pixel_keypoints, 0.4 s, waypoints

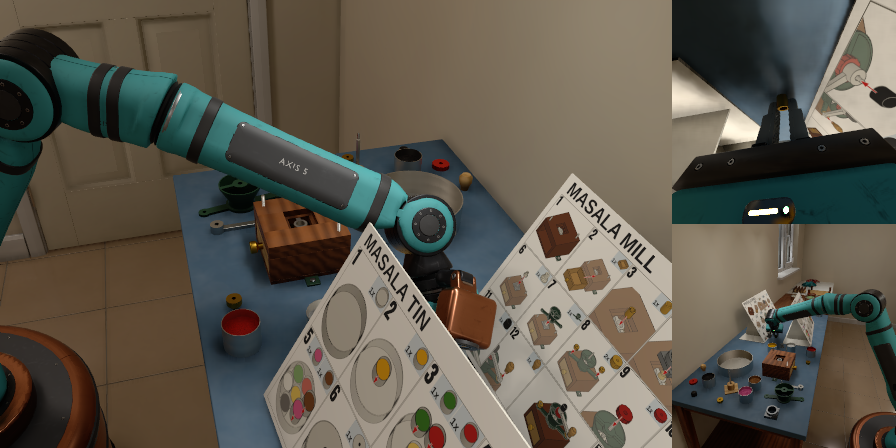R 168 219 943, 23 97 4, 91 -23 34, 13. Camera 747, 1 -81 -58

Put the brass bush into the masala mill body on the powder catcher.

R576550499595674503606666500
